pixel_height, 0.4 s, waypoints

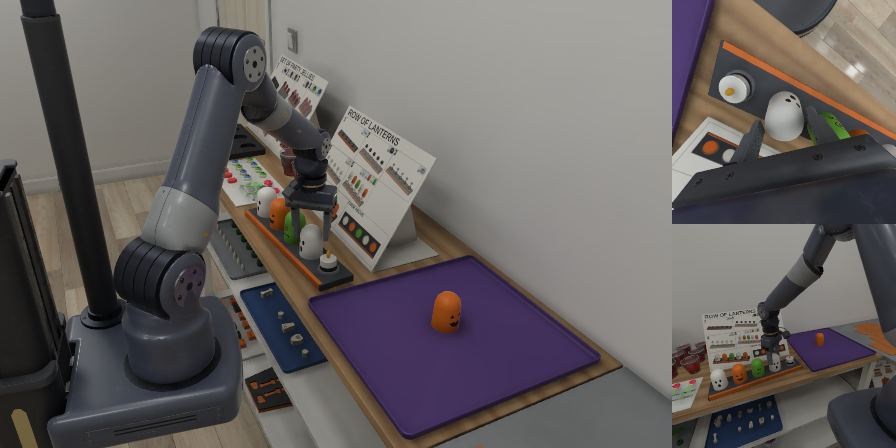R -43 663 1149, 0 100 0, -97 1 24, 61. Base. Camera 738, 1 48 87, 100 -2 0

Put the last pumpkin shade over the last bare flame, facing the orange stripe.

R324217131500501499500 B500500500
